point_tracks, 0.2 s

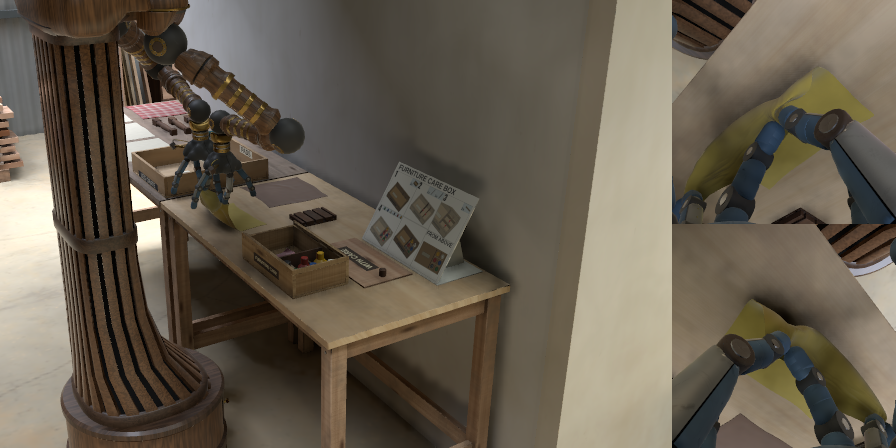R -398 -89 2971, -1 92 38, -55 -32 77, 0, tips 0 -6 179, 116 0 177, 0 14 179, -116 0 177. L -493 -145 3106, -1 92 39, -55 -33 77, 0, tips 0 7 180, 116 0 177, 0 -13 179, -115 0 177. Base. Camera 2045, 1 -92 -39
0: (221.6, 165.9, 2.925)
1: (224.3, 198.9, 2.963)
2: (221.8, 197.2, 2.979)
3: (0.000, -0.006, 0.179)
4: (0.116, 0.000, 0.177)
5: (0.000, 0.014, 0.179)
6: (-0.116, 0.000, 0.177)
10: (200.6, 153.0, 3.060)
11: (201.1, 183.1, 3.114)
12: (203.4, 184.7, 3.098)
13: (0.000, 0.007, 0.180)
14: (0.116, 0.000, 0.177)
15: (0.000, -0.013, 0.179)
16: (-0.115, 0.000, 0.177)
base: (0.000, 0.000, 0.000)

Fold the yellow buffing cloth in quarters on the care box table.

0: (223.9, 168.2, 2.935)
1: (226.9, 201.0, 2.974)
2: (224.4, 199.2, 2.989)
3: (0.000, 0.001, 0.175)
4: (0.115, 0.000, 0.177)
5: (0.000, 0.004, 0.174)
10: (202.9, 155.1, 3.071)
11: (203.4, 185.1, 3.125)
12: (205.7, 186.7, 3.109)
13: (0.000, -0.001, 0.175)
15: (0.000, -0.002, 0.174)
16: (-0.116, 0.000, 0.177)
